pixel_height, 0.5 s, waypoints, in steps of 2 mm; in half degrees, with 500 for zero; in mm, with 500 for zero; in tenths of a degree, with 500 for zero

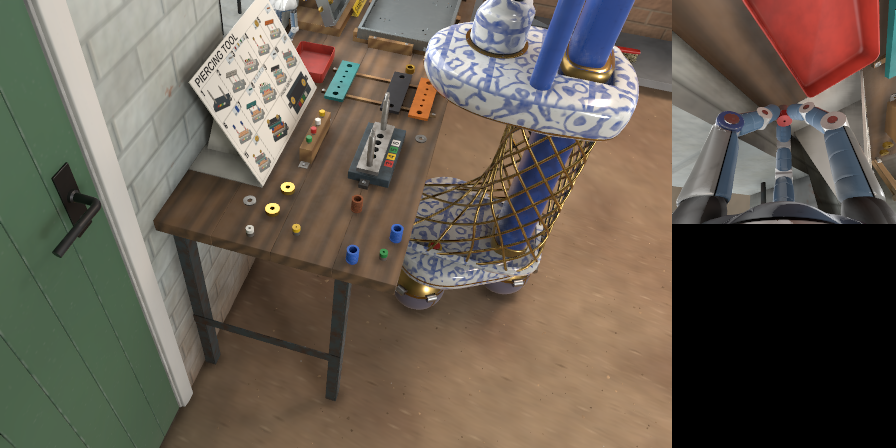R -119 895 1467, -5 97 -23, 19 -22 -96, 12, tips 0 -14 146, 12 6 146, -13 7 146. Base. Camera 1745, 4 75 66, 100 -5 0

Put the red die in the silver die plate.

R325050436502509499488t500510495i486494492m513493492 B500500500
